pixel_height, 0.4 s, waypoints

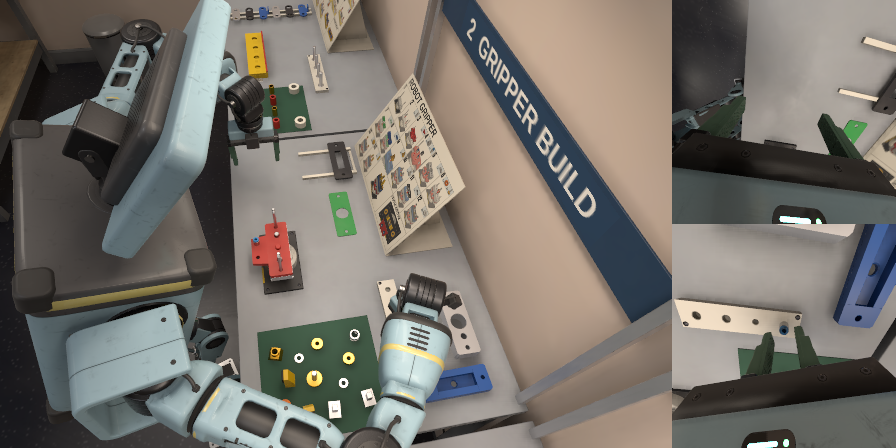R 185 913 335, 0 100 0, 50 0 -87, 29. L -194 842 805, 0 100 0, 99 0 17, 102. Base. Camera 971, 2 82 57, 100 -3 0

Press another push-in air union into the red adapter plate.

R403338030500500500500 L255157129 B500500500
